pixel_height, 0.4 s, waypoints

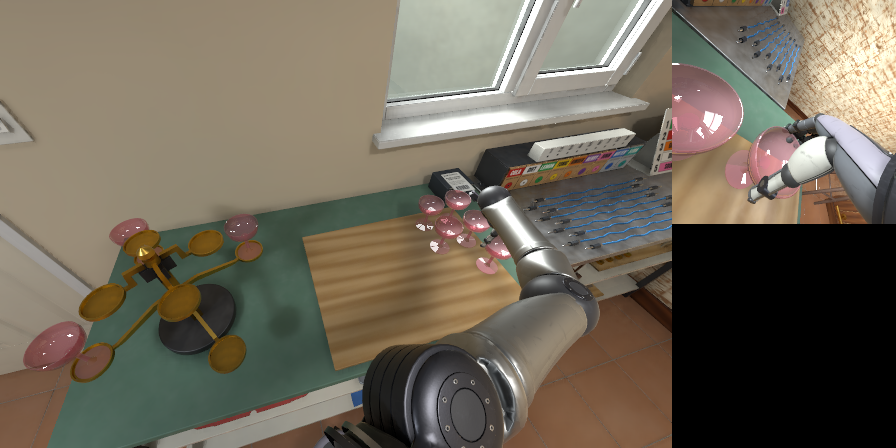R 469 588 486, 1 100 0, 100 -1 1, 77, tips 13 -8 104, 18 86 105, 3 78 106, -11 78 102. Base. Head -50 46. Camera 696, 0 72 69, 100 0 0

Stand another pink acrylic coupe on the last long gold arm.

R497232161500479500485t499515503i500493502m500492500r500499500 B500500501 E501500
